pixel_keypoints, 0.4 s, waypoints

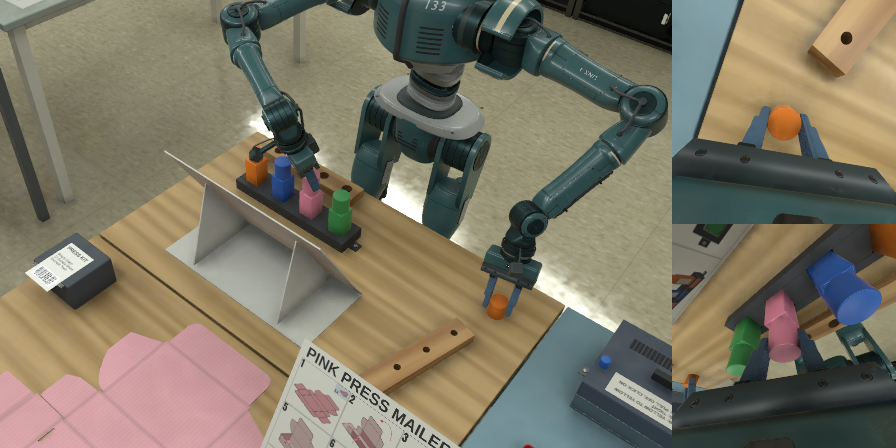R -58 -102 1629, 27 58 77, -44 -64 63, 39. L 345 173 1521, -19 88 44, -87 -36 34, 39. Base. Camera 2050, 4 -71 -70

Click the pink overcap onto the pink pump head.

R458389508479449510470430506 L677548500649613499671627501 B500500500
